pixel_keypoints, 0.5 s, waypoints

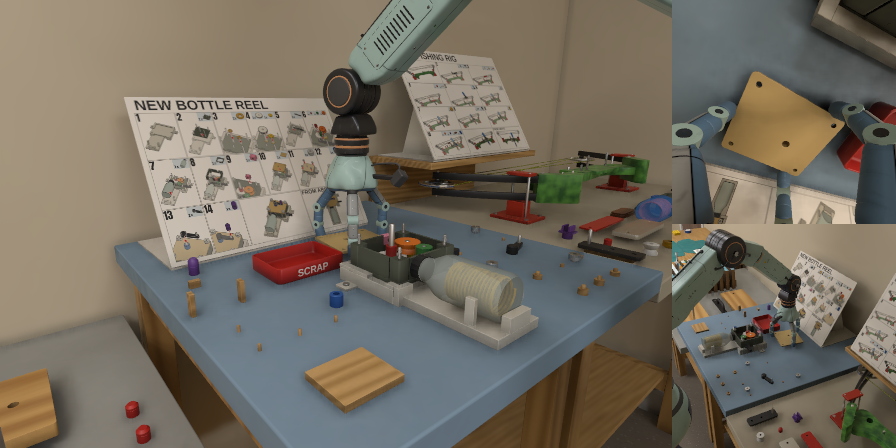R 27 24 772, 0 96 27, -87 14 -48, 113, tips 0 -66 147, 56 31 147, -56 31 146. Base. Camera 243, -1 -97 -26

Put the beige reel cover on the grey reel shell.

R514376481541472478485484486t500505501i490495501m511496501 B500500500
